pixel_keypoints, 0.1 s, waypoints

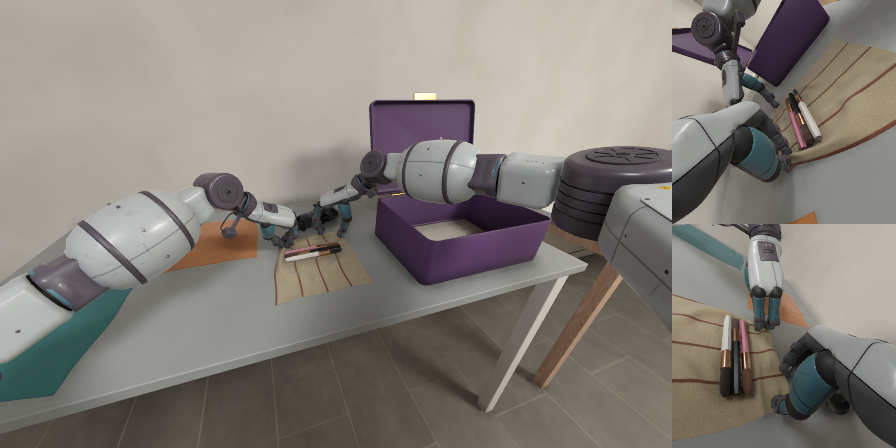R -18 20 792, -10 86 49, -96 -21 17, 42, tips 21 27 153, 30 89 155, 6 89 154. L -161 56 730, -6 66 75, -92 26 -30, 0, tips 22 -53 151, 30 -70 154, 6 -64 151. Base. Head -16 28. Camera 1213, 0 -88 -47

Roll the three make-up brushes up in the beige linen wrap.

R497460503502512504486507502t500500500i500500500m500500500 L442487502442530499451525503t503481492i499516494m500501499 B500500500
